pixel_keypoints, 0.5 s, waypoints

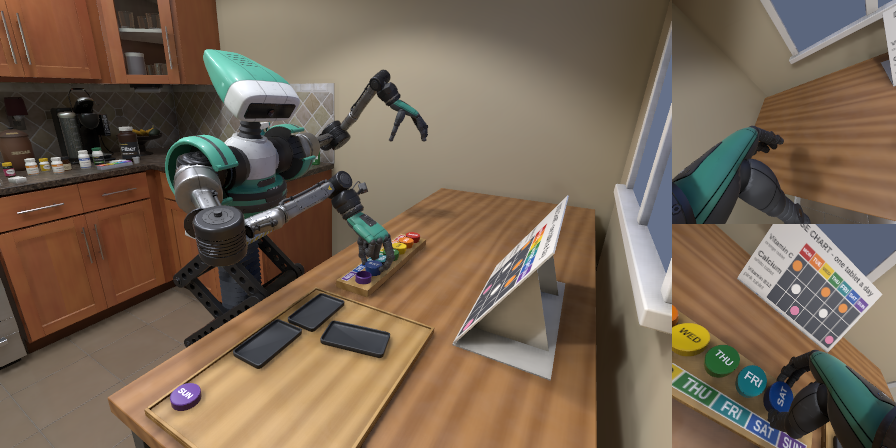R 98 101 942, 0 94 34, 83 19 -52, 38, tips 16 20 125, 24 73 125, 6 74 125, -10 43 56, -22 42 51. L 258 -309 1307, 1 94 34, -100 0 1, 96, tips 15 12 123, 21 -106 124, 4 -106 125, -13 -107 122, -28 -104 102. Base. Camera 464, 0 -94 -34

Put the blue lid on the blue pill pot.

R538491501526552503548562498t500497500i500504500m500504500r500500500l501500500 B500500500
